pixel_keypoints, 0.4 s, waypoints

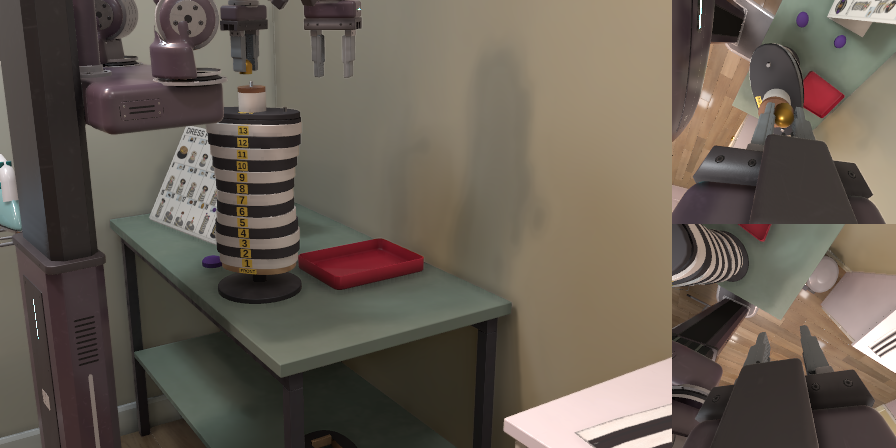R -4 -281 1441, 2 96 29, 96 7 -27, 45. L -192 -336 1668, 0 96 29, 59 -24 77, 27. Base. Camera 1366, -1 -96 -28

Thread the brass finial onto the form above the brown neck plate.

R496169500480270500514270500 L408174490413262484407263496 B500500500
